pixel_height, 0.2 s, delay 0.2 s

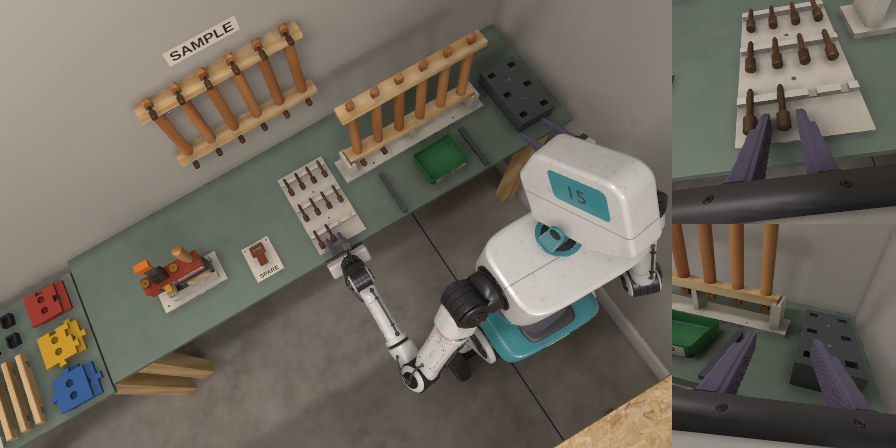R 452 1497 791, -60 26 75, 78 0 63, 70. L -193 1608 490, -37 65 67, 87 0 49, 32. Base. Camera 1631, -11 94 32, 99 12 0

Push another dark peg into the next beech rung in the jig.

L334239024500500500468
